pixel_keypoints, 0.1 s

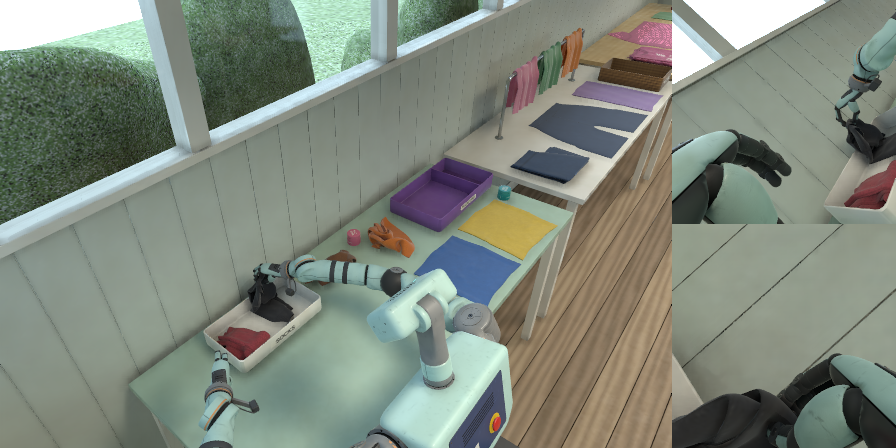R -256 196 1683, -45 58 67, -82 -57 -5, 3, tips 11 35 102, 17 50 104, 4 52 105. L -288 384 1292, -11 28 95, 23 94 -25, 52, tips 13 -7 105, 18 -72 105, 3 -72 105. Base. Camera 1267, -5 -80 -59

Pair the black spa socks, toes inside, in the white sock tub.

R440559499428589499425587499t504512495i500490496m500495498 L384718500392737501387699499t500500500i500500500m500500500 B500500500
